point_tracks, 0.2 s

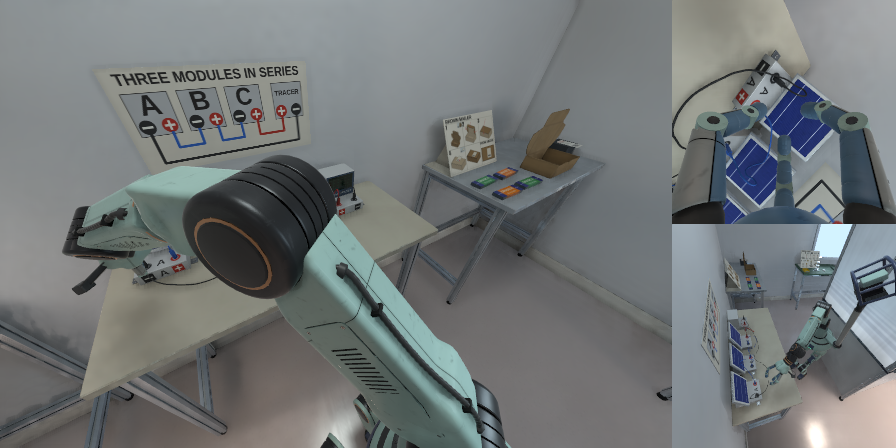R -510 75 560, -55 23 80, -48 -88 -7, 45, tips 0 -31 147, 26 15 147, -26 16 147. Base. Camera 1444, 0 -77 -63
0: (120.2, 245.6, 0.463)
1: (138.0, 264.1, 0.562)
2: (123.7, 241.5, 0.557)
3: (0.000, -0.031, 0.147)
4: (0.026, 0.015, 0.147)
5: (-0.026, 0.016, 0.147)
base: (0.000, 0.000, 0.000)

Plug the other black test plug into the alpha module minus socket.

0: (118.8, 244.8, 0.459)
1: (137.0, 263.6, 0.558)
2: (122.8, 241.0, 0.553)
4: (0.027, 0.015, 0.146)
